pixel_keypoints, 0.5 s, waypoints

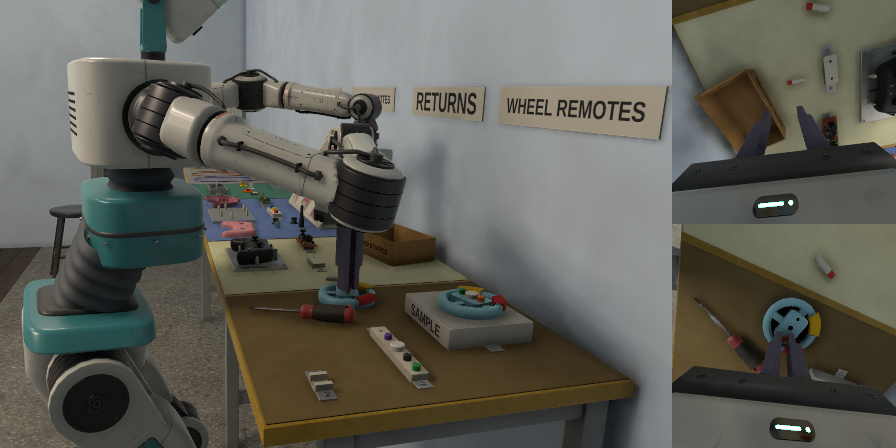R 22 108 1076, -4 98 22, 86 -8 50, 10. L 58 -13 1386, -4 98 22, -98 1 -21, 48. Base. Camera 379, 4 -98 -22

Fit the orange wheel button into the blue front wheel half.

R513510505506604507515602502 L525415500 B500500500
